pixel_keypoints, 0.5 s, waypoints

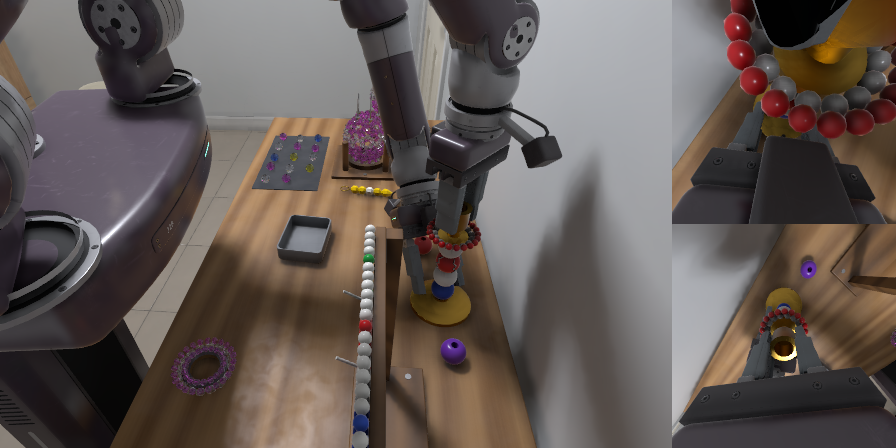R 157 -11 540, 2 78 62, -75 42 -51, 31. L 156 89 641, 19 98 -6, -97 17 -19, 52. Base. Camera 501, -2 -78 -62

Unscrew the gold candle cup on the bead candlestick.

R637358501633470508605501493 L583475503578595505619582503 B500500500
